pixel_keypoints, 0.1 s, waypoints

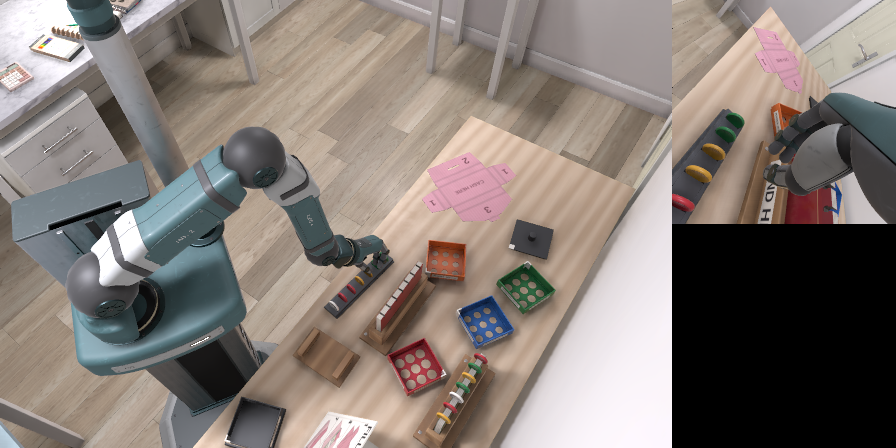R 95 107 1325, 24 63 74, 75 -60 26, 12, tips 15 33 124, 24 60 125, 6 60 125. Base. Camera 1285, -7 -55 -83

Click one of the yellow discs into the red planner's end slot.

R519513532527561528534551528t500500500i500500500m500499500 B500500500
